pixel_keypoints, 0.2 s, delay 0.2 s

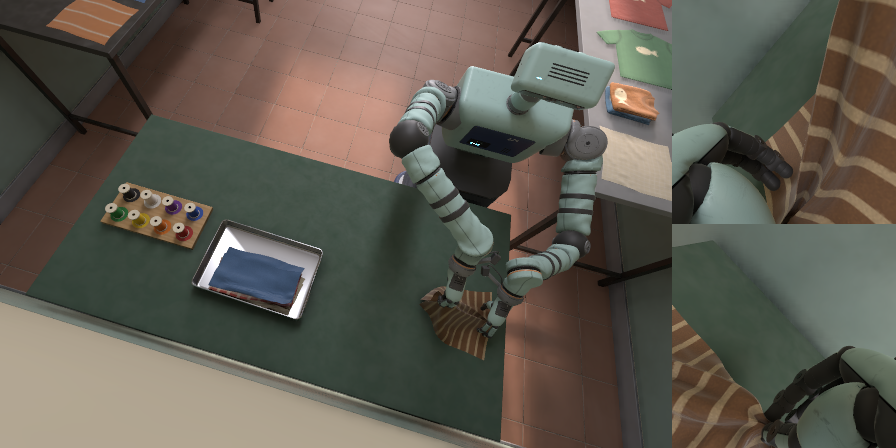R 299 200 888, -8 41 91, -32 85 -42, 0, tips 13 38 103, 18 49 104, 3 44 105. L 431 280 956, -7 42 91, 29 -86 42, 53, tips 13 -7 104, 18 -72 105, 3 -72 105. Base. Camera 1754, 8 -42 -91

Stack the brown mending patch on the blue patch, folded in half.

R626592500t502517492i499491497m501494496 L664631508644620509641661505t500500500i500500500m500501500 B500500500
